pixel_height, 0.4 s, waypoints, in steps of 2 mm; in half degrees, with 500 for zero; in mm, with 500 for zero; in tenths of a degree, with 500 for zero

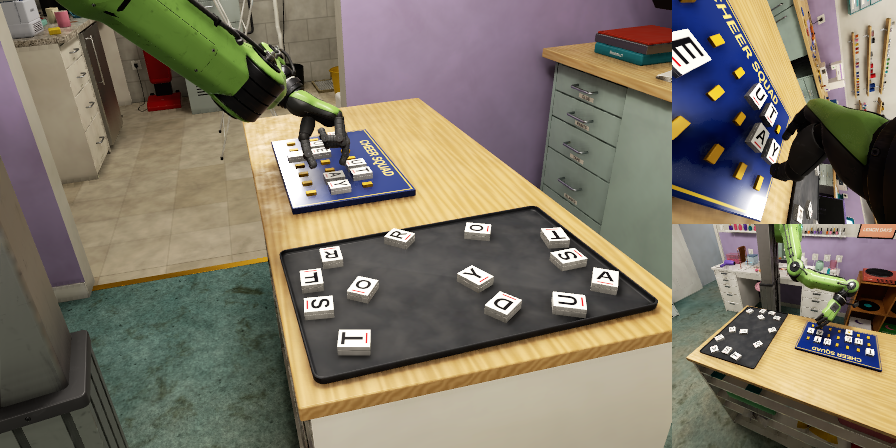R -43 396 985, 6 83 -56, 99 1 12, 27, tips 15 18 124, 15 76 125, 7 43 74, -10 40 66. Base. Camera 1344, -3 48 88, 100 7 0

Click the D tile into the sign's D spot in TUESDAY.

R328160474500501500499t500500500i500499500m500500499r500500500 B500500403
